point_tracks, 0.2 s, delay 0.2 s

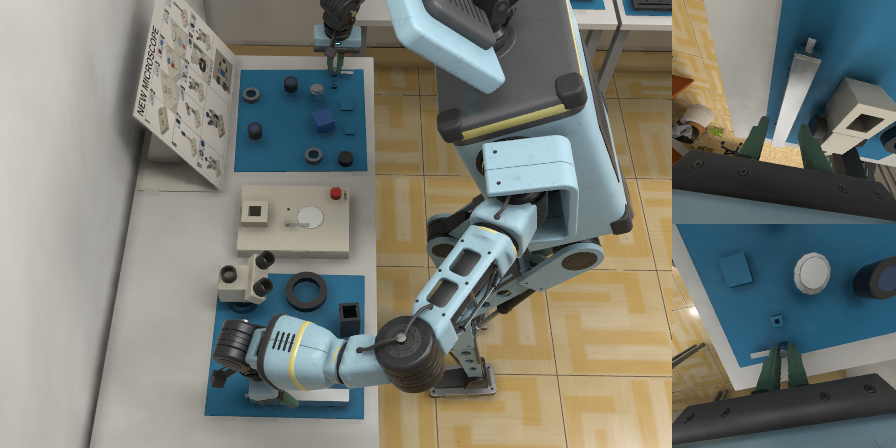R -3 -388 2114, -6 55 83, -100 -2 -6, 11. L -83 313 1609, 41 51 75, 2 -83 55, 42. Base. Camera 1585, 1 -55 -84
0: (336.7, 31.0, 2.015)
1: (339.7, 67.0, 2.115)
2: (327.5, 66.6, 2.113)
10: (260.7, 364.0, 1.518)
11: (292.0, 373.3, 1.626)
12: (290.2, 403.9, 1.592)
base: (0.000, 0.000, 0.000)

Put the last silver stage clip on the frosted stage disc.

0: (336.4, 26.6, 1.999)
1: (337.4, 63.0, 2.099)
2: (329.3, 62.7, 2.098)
10: (260.8, 364.0, 1.519)
11: (292.1, 373.3, 1.626)
12: (290.3, 403.9, 1.592)
